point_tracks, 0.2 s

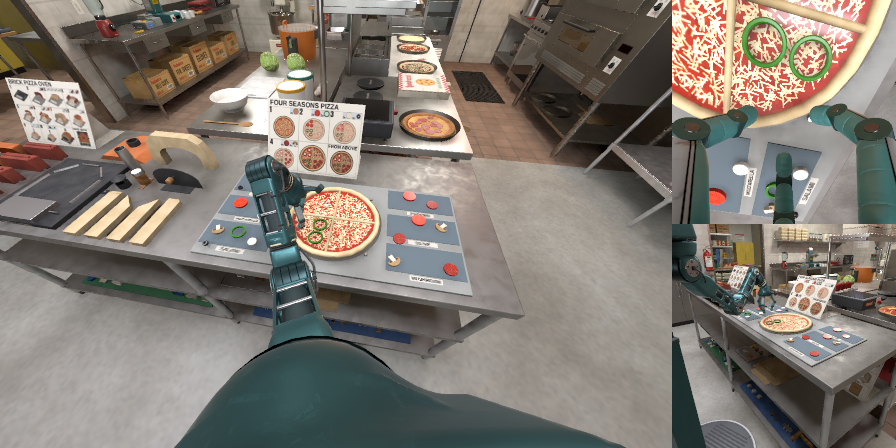R -137 -22 741, 0 64 77, -45 69 -57, 60, tips 0 -39 153, 33 19 153, -33 19 152. Base. Head -14 50. Camera 656, 0 -64 -77
0: (287.6, 188.9, 0.649)
1: (300.0, 208.4, 0.764)
2: (286.6, 224.7, 0.718)
3: (0.000, -0.039, 0.153)
4: (0.033, 0.019, 0.153)
5: (-0.033, 0.019, 0.152)
base: (0.000, 0.000, 0.000)
head: (-0.250, 0.877)

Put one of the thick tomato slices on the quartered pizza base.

0: (287.8, 188.9, 0.649)
1: (300.1, 208.5, 0.764)
2: (286.8, 224.7, 0.718)
4: (0.032, 0.019, 0.152)
base: (0.000, 0.000, -0.041)
